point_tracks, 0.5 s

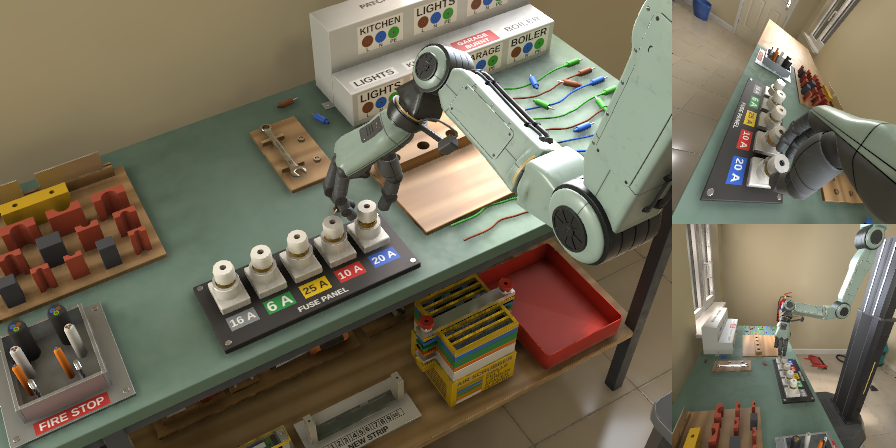R 50 -32 1265, 6 69 72, -99 13 -3, 35, tips 19 29 149, 31 83 150, 8 83 150, -13 48 80. Base. Camera 975, -6 -70 -71
0: (363.0, 147.3, 1.179)
1: (382.4, 201.1, 1.266)
2: (349.1, 205.3, 1.264)
3: (0.019, 0.029, 0.149)
4: (0.031, 0.083, 0.150)
5: (0.008, 0.083, 0.150)
6: (-0.013, 0.048, 0.080)
base: (0.000, 0.000, 0.000)

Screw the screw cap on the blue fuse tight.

0: (362.9, 146.9, 1.182)
1: (374.8, 193.5, 1.282)
2: (356.1, 213.4, 1.252)
5: (0.008, 0.084, 0.150)
6: (-0.014, 0.048, 0.080)
